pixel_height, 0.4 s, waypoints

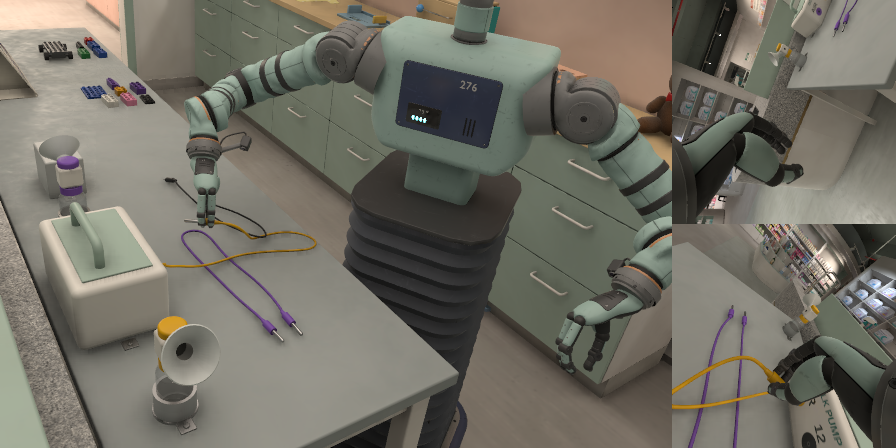R -175 594 985, 3 99 -13, 8 -13 -99, 9, tips 13 28 104, 18 50 105, 3 49 105. L 402 557 632, -7 94 -33, 94 17 30, 26, tips 13 -20 104, 18 -58 105, 3 -59 105. Base. Camera 708, 6 51 86, 99 -11 0

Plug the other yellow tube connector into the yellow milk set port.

R228240124494481497491t500508498i500497499m501495498 L578362150500500500501t500501500i500500500m500500500 B500500500
